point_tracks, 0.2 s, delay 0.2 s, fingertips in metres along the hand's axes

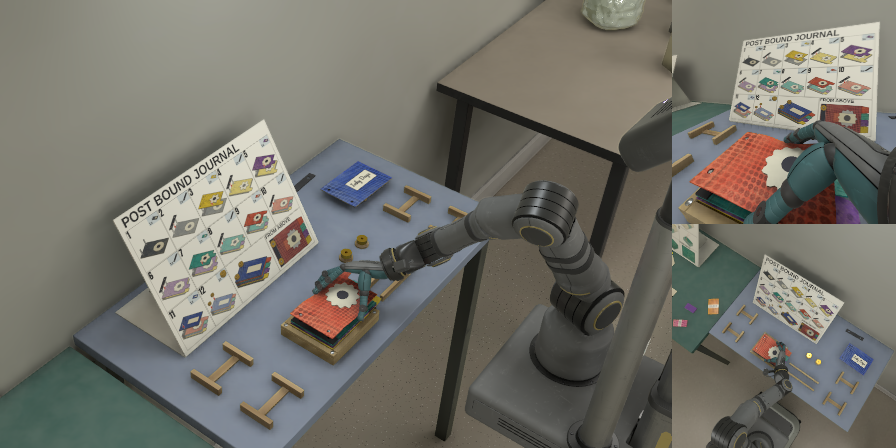R 3 152 1700, -51 86 -1, -79 -46 41, 81, tips 13 -17 100, 18 89 104, 3 93 103. Base. Camera 1264, 4 -76 -64
0: (368.3, 248.4, 1.702)
1: (357.2, 314.8, 1.680)
2: (316.3, 288.8, 1.721)
3 thumb: (0.013, -0.017, 0.100)
4 index: (0.018, 0.089, 0.104)
5 middle: (0.003, 0.093, 0.103)
base: (0.000, 0.000, 0.000)

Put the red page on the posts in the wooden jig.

0: (368.7, 250.2, 1.705)
1: (357.4, 316.3, 1.682)
2: (316.5, 290.2, 1.723)
3 thumb: (0.013, -0.016, 0.101)
5 middle: (0.003, 0.092, 0.104)
